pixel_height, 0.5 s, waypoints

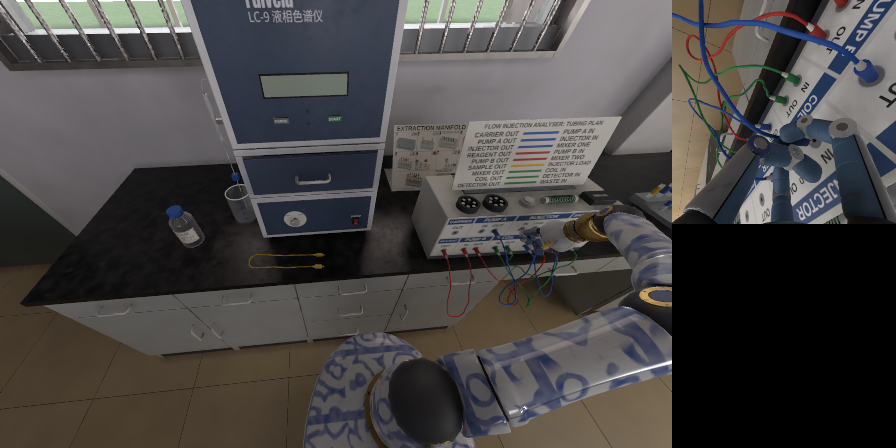R 626 605 481, -2 89 46, -4 -46 88, 13, tips 0 29 101, 8 0 128, -8 0 128. Base. Head -5 47. Camera 748, 0 73 68, 100 0 0

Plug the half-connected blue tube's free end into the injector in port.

R526240141500500500500t500500500i485499489m515499488 B500500500
